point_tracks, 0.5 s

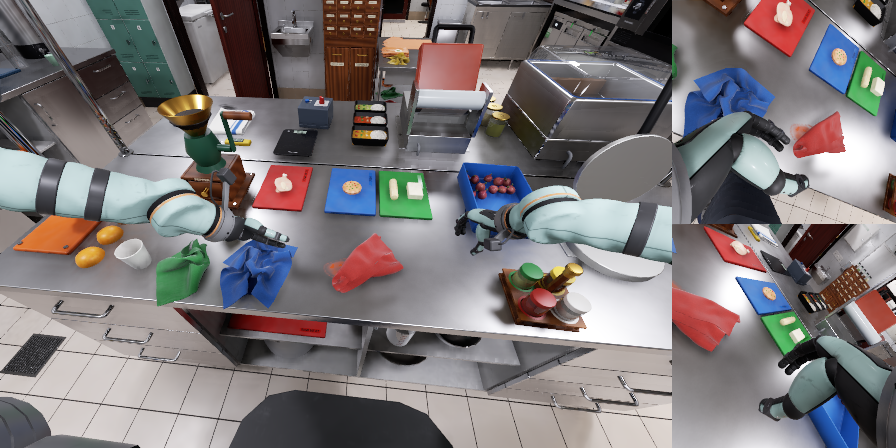R 298 38 586, 0 68 74, -21 -72 66, 45, tips 12 11 104, 17 68 105, 3 68 105. L -111 32 533, 92 31 23, 28 -14 -95, 44, tips 13 -11 104, 18 -68 106, 4 -67 106. Base. Head 6 46. Camera 1490, 0 -68 -74
0: (489.3, 200.8, 0.498)
1: (474.0, 251.1, 0.565)
2: (458.5, 229.4, 0.608)
3: (0.012, 0.011, 0.104)
4: (0.017, 0.068, 0.105)
5: (0.003, 0.068, 0.105)
10: (222.0, 220.1, 0.506)
11: (282.7, 237.2, 0.503)
12: (280.0, 239.7, 0.564)
13: (0.013, -0.011, 0.104)
14: (0.018, -0.068, 0.106)
15: (0.004, -0.067, 0.106)
base: (0.000, 0.000, 0.000)
head: (0.098, 0.799)

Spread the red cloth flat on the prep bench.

0: (489.1, 201.1, 0.498)
1: (473.7, 251.4, 0.565)
2: (458.3, 229.7, 0.607)
10: (252.1, 240.9, 0.473)
11: (293.2, 195.4, 0.528)
12: (307.2, 222.5, 0.548)
13: (0.012, -0.011, 0.104)
15: (0.003, -0.068, 0.106)
head: (0.100, 0.799)
